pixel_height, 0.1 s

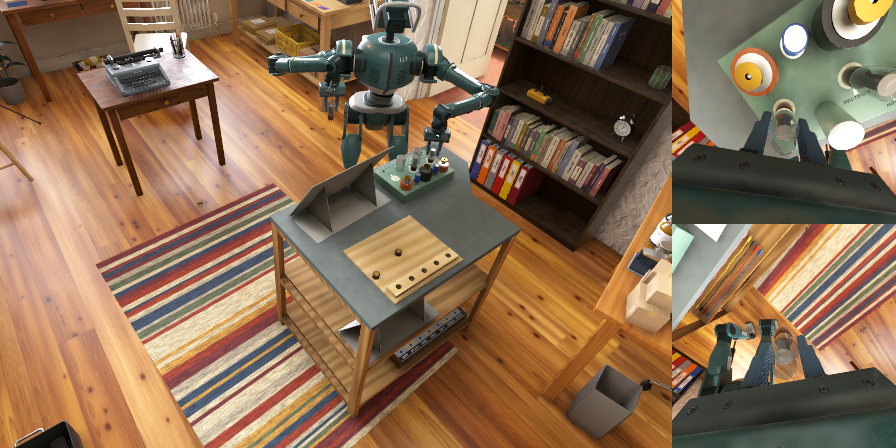R 32 1039 1786, 0 100 1, -99 0 -14, 36. L 509 1175 1677, 1 100 1, -100 1 8, 36. Base. Camera 1282, 4 70 71, 100 -5 0

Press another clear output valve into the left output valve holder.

R330108243500500500493 L432151106500500500515 B500500500
